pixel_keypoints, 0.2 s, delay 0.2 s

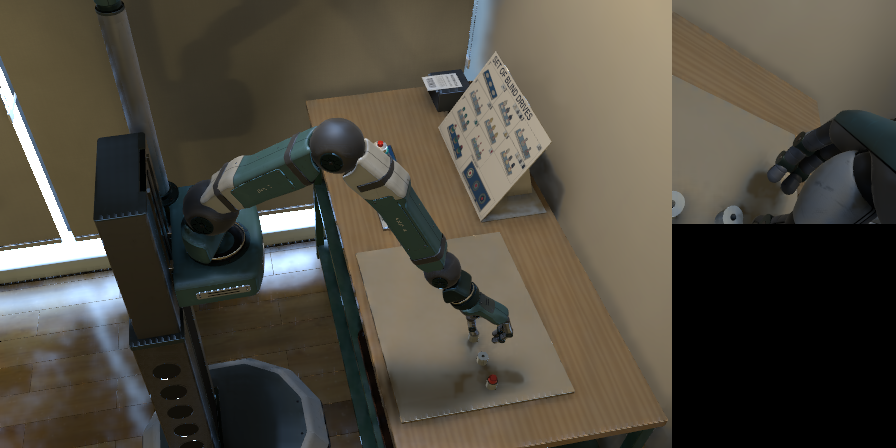R 330 242 1583, 1 69 72, 97 16 -17, 29, tips 15 25 125, 24 69 125, 7 69 125. Base. Camera 1434, -1 -69 -72

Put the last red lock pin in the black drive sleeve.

R665663489647707490666714489t500500500i500500500m500501500
